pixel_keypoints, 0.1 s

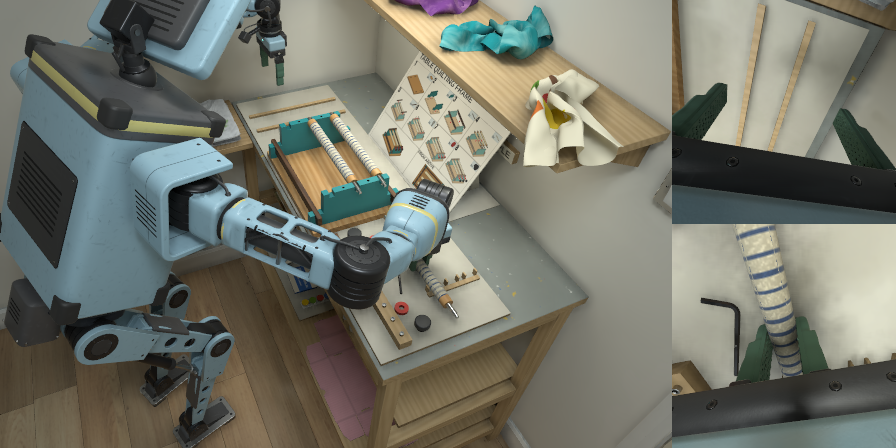R 197 93 1269, -3 70 71, 91 -27 31, 25. L -191 -456 1593, -3 70 71, -45 -65 62, 110. Base. Camera 992, 3 -70 -71

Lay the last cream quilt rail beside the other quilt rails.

R590500495578555498585552492 B500500500
